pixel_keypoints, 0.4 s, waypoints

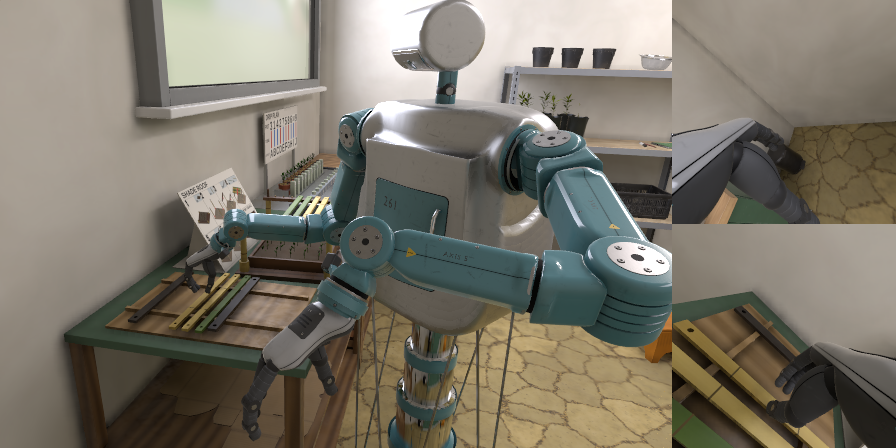R -381 182 1323, -3 95 32, -98 -9 18, 21, tips 15 29 124, 21 65 125, 4 65 125. L -54 228 590, -3 95 32, 80 -17 57, 96, tips 15 12 123, 21 -106 124, 4 -106 125. Base. Camera 1456, 3 -95 -32

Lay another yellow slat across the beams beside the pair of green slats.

R364547506371606506361605505t500498499i501501500m500500500 L456642501 B500500500
